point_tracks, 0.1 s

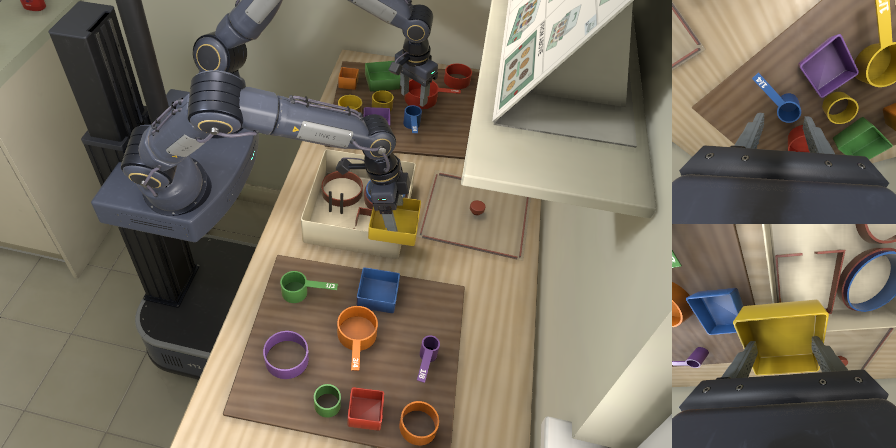R 130 -20 1336, 24 67 70, 20 -74 64, 78. L 212 -347 1639, 6 61 79, -69 -55 48, 56. Base. Camera 1143, 0 -65 -76
0: (384.1, 174.5, 1.252)
1: (391.1, 230.8, 1.305)
2: (397.3, 197.9, 1.367)
10: (415.2, 57.8, 1.544)
11: (402.9, 88.2, 1.657)
12: (424.1, 100.8, 1.621)
base: (0.000, 0.000, 0.000)

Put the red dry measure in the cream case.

0: (378.0, 166.5, 1.268)
1: (384.7, 223.1, 1.320)
2: (391.6, 189.9, 1.385)
10: (420.5, 46.9, 1.577)
11: (406.1, 78.5, 1.687)
12: (429.0, 89.2, 1.655)
